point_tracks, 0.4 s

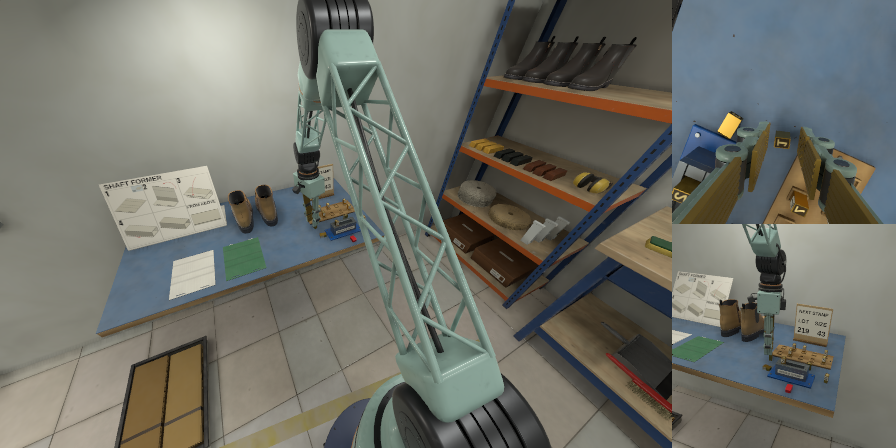R -114 -23 1090, 0 76 65, -66 -49 57, 36. Camera 1600, 0 -76 -66
0: (309.6, 197.7, 1.011)
1: (315.1, 221.0, 1.074)
2: (308.1, 215.5, 1.106)

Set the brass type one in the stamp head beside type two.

0: (310.1, 201.7, 1.026)
1: (315.5, 224.4, 1.089)
2: (308.5, 218.9, 1.120)
